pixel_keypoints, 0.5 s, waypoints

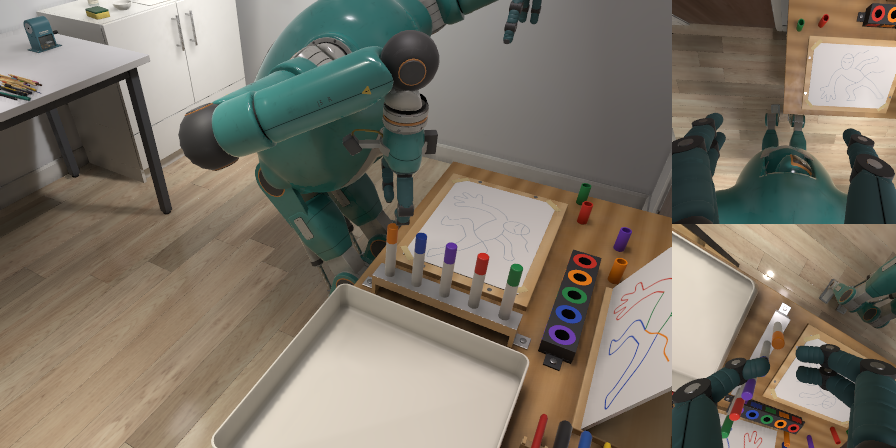R 95 -23 785, 2 76 65, -4 -65 76, 25, tips 0 -22 129, 12 19 130, -12 19 130. L 357 -387 997, 1 80 60, -51 52 -68, 126, tips 0 75 145, 12 -74 147, -12 -74 147. Base. Camera 1424, -1 -80 -60

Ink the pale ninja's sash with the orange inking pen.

R561378490558492493555467489t500502500i500500500m500500500 L694119500 B500500500
